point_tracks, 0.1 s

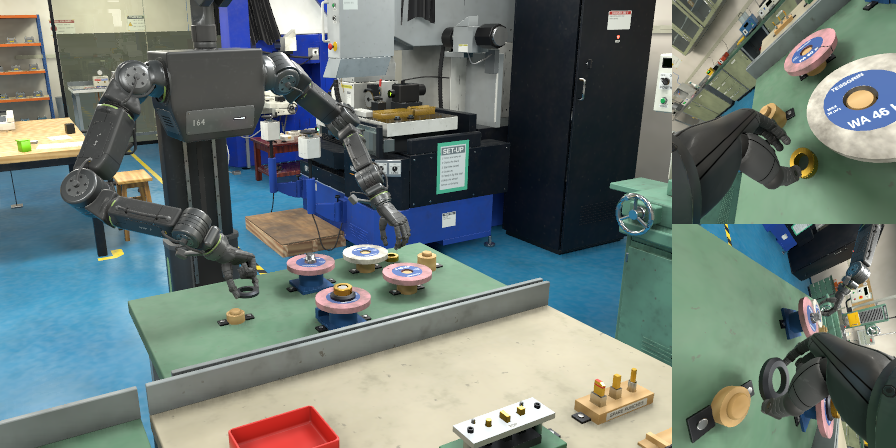R -210 153 1485, 35 94 4, 58 -24 78, 35, tips 13 6 105, 13 71 105, 5 37 54, -8 34 49, -18 34 44. L 160 58 1818, 2 96 30, -70 -20 68, 30, tips 13 -18 104, 18 -61 105, 3 -60 105, -11 -61 102, -23 -62 92. Base. Camera 1498, -2 -95 -30
0: (227.5, 240.2, 1.480)
1: (237.3, 291.8, 1.463)
2: (253.5, 284.3, 1.506)
3: (0.013, 0.006, 0.105)
4: (0.013, 0.071, 0.105)
5: (0.005, 0.037, 0.054)
6: (-0.008, 0.034, 0.049)
7: (-0.018, 0.034, 0.044)
10: (390.8, 202.8, 1.782)
11: (384.0, 241.2, 1.835)
12: (397.3, 245.0, 1.800)
13: (0.013, -0.018, 0.104)
14: (0.018, -0.061, 0.105)
15: (0.003, -0.060, 0.105)
16: (-0.011, -0.061, 0.102)
17: (-0.023, -0.062, 0.092)
base: (0.000, 0.000, 0.000)

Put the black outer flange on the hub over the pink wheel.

0: (247.7, 223.6, 1.519)
1: (259.9, 272.7, 1.508)
2: (270.8, 267.7, 1.539)
3: (0.013, 0.018, 0.104)
4: (0.014, 0.060, 0.105)
5: (0.005, 0.036, 0.053)
6: (-0.008, 0.034, 0.048)
7: (-0.017, 0.034, 0.044)
10: (391.0, 202.9, 1.782)
11: (384.1, 241.3, 1.835)
12: (397.5, 245.1, 1.800)
15: (0.003, -0.061, 0.105)
